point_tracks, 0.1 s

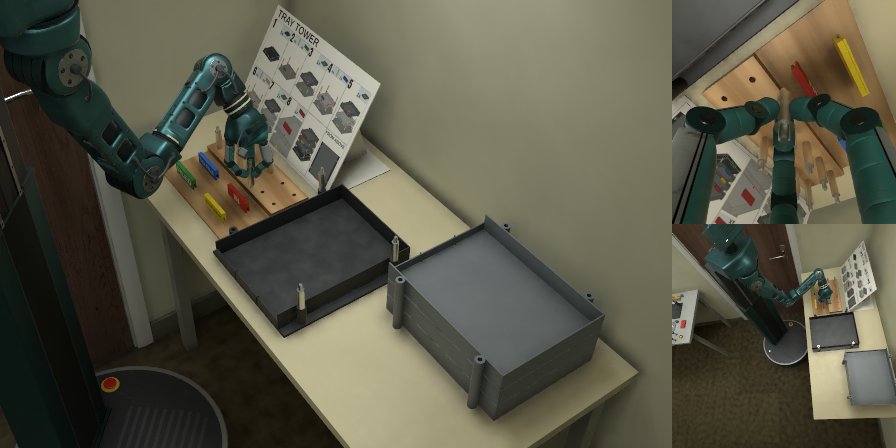R -186 -118 1916, 0 72 70, -87 -34 36, 10, tips 0 -13 152, 12 7 152, -11 6 152. Base. Camera 1363, 0 -73 -68
0: (245.2, 124.5, 1.832)
1: (255.1, 170.7, 1.911)
2: (243.7, 166.3, 1.921)
3: (0.000, -0.013, 0.152)
4: (0.012, 0.007, 0.152)
5: (-0.011, 0.006, 0.152)
base: (0.000, 0.000, 0.000)

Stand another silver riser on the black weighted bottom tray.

0: (234.9, 140.3, 1.795)
1: (243.5, 186.0, 1.875)
2: (235.6, 183.1, 1.881)
3: (0.000, -0.002, 0.146)
4: (-0.004, -0.002, 0.143)
5: (0.005, -0.003, 0.142)
